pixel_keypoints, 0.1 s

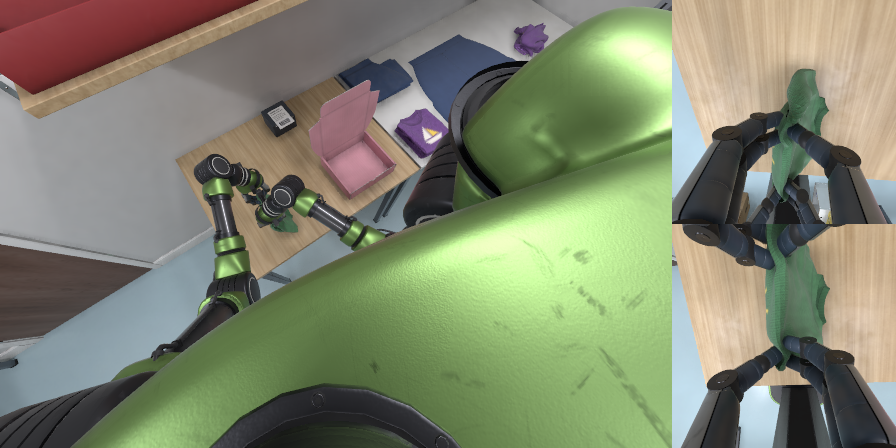R -231 -14 818, -19 18 97, 82 -52 25, 0, tips 0 -9 145, 12 7 147, -12 6 146. L -291 -97 844, -6 37 93, 87 -45 23, 1, tips 0 11 145, 12 -8 147, -12 -6 147. Base. Camera 1700, 0 -31 -95

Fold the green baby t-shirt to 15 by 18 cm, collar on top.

R431485504432498503437494503t500524487i500480490m500480490 L411438505422462502420463505t500474485i500520490m500521489 B500500500
